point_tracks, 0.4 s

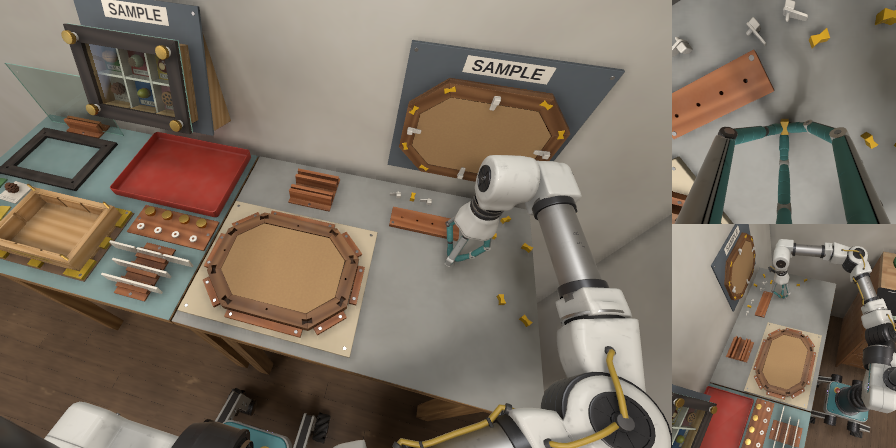R 287 82 804, -1 55 84, 35 79 -51, 6, tips 0 -8 199, 9 6 199, -8 5 199. Base. Camera 1583, 1 -55 -84
0: (468.9, 230.5, 0.703)
1: (449.0, 251.8, 0.811)
2: (454.6, 260.7, 0.797)
3: (0.000, -0.008, 0.199)
4: (0.009, 0.006, 0.199)
5: (-0.008, 0.005, 0.199)
base: (0.000, 0.000, 0.000)

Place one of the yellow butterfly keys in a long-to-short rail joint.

0: (436.3, 214.4, 0.676)
1: (419.2, 240.6, 0.780)
2: (426.2, 245.6, 0.773)
3: (0.000, -0.001, 0.197)
4: (-0.001, 0.000, 0.195)
5: (0.000, -0.001, 0.195)
